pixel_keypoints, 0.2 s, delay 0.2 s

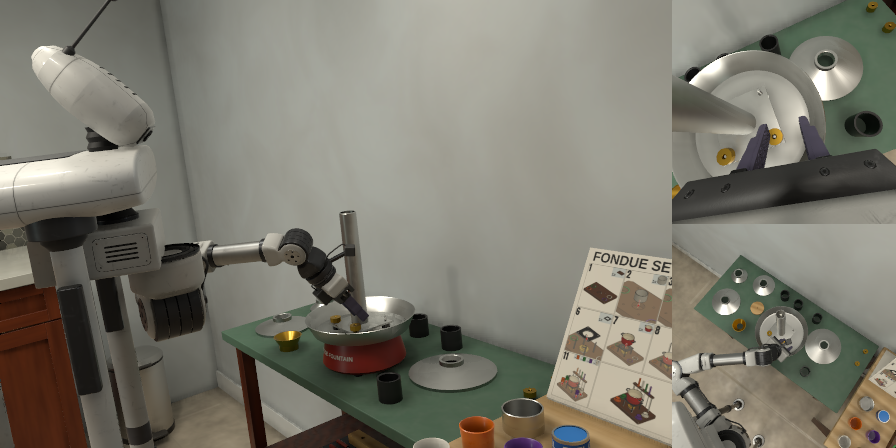R 51 206 1565, 63 69 36, 37 14 -92, 41. Base. Camera 652, -11 -98 -19

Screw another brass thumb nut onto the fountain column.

R523582465554626464564639457 B500500500
